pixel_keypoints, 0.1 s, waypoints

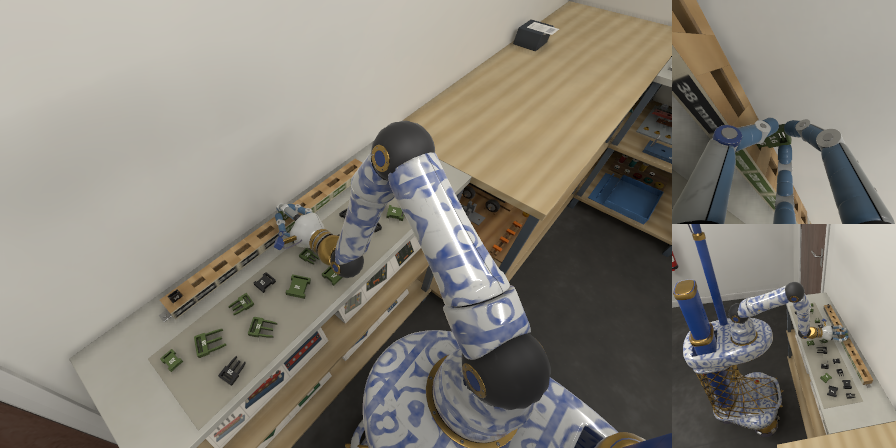R -141 -33 969, -66 -46 59, 46 -87 -16, 19, tips 0 -16 147, 8 5 147, -23 15 148. Base. Camera 793, -2 -64 -77

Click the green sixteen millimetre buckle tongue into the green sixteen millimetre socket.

R474514505445489504448476506t500502500i497495498m503493498 B500500500
